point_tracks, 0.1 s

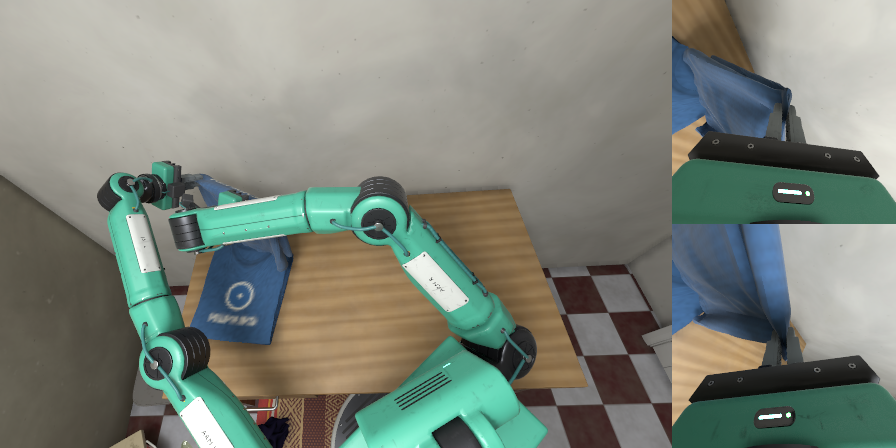R -197 -41 826, 43 -25 87, 23 -90 -37, 8. L -381 -120 892, 43 -25 87, 24 -89 -38, 7. Base. Camera 1049, -8 -54 -84
0: (222.9, 218.1, 0.722)
1: (256.5, 212.1, 0.831)
2: (258.1, 201.8, 0.821)
10: (156.4, 186.0, 0.788)
11: (196.4, 174.5, 0.887)
12: (195.6, 183.9, 0.897)
base: (0.000, 0.000, 0.000)

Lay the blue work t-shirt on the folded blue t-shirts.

0: (228.5, 211.4, 0.746)
1: (258.2, 202.2, 0.855)
2: (258.8, 193.2, 0.845)
10: (158.6, 186.3, 0.804)
11: (194.6, 171.6, 0.903)
12: (194.8, 180.1, 0.913)
base: (0.000, 0.000, 0.001)
